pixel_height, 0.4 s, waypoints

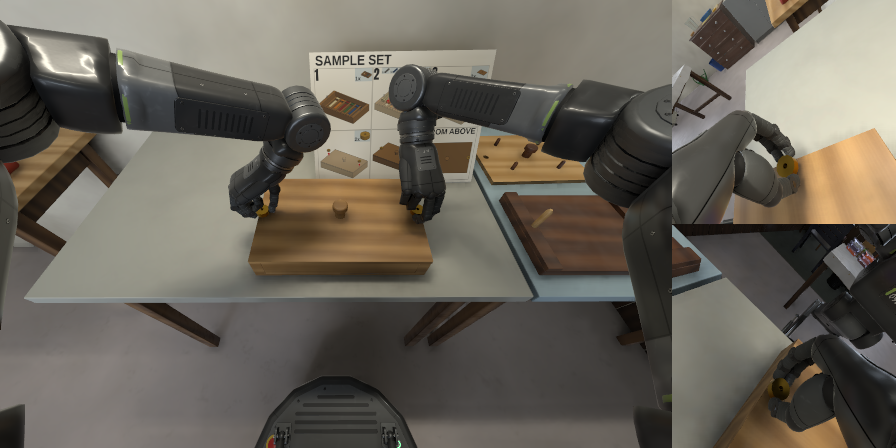R 170 393 337, 0 100 0, 18 0 -98, 20, tips 15 28 124, 24 63 125, 6 63 126, -11 42 56, -22 42 51. L -155 393 338, 0 100 0, 98 0 18, 20, tips 15 -28 124, 24 -62 125, 6 -64 125, -10 -43 56, -22 -42 51. Base. Head 0 43. Camera 472, 0 80 60, 100 0 0

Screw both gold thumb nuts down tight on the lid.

R417208077500605500485t503510498i499495498m499493497r500500500l501500500 L261208077500605500485t502488497i498509497m501502500r500501500l501500501 B500500500 E499500
